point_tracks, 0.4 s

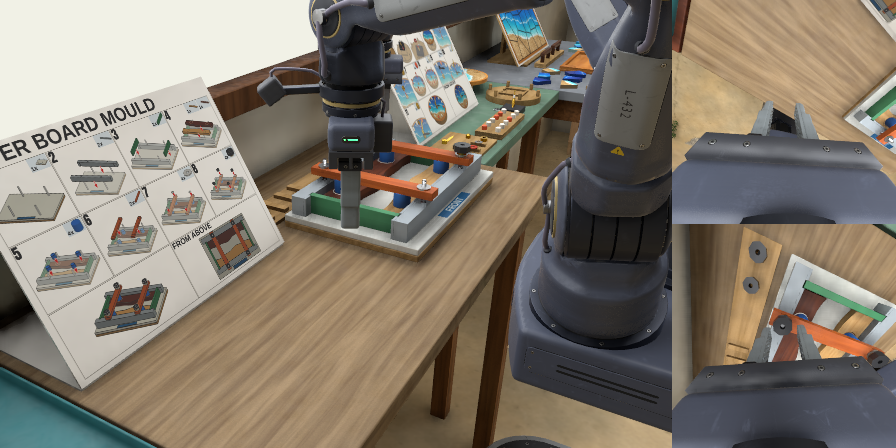R 72 -213 1277, 0 89 45, 100 3 -5, 37. L 17 -16 750, 0 89 45, 2 -45 89, 31. Base. Camera 515, 0 -89 -45
0: (372.8, 55.6, 1.222)
1: (356.8, 116.0, 1.278)
2: (385.2, 116.7, 1.275)
10: (350.4, 109.7, 0.695)
11: (349.3, 200.1, 0.772)
12: (349.2, 218.8, 0.727)
base: (0.000, 0.000, 0.000)

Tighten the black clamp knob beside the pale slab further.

0: (389.5, 44.0, 1.197)
1: (375.5, 108.9, 1.236)
2: (397.8, 104.1, 1.266)
10: (350.6, 109.6, 0.696)
11: (349.5, 199.9, 0.772)
12: (349.4, 218.7, 0.727)
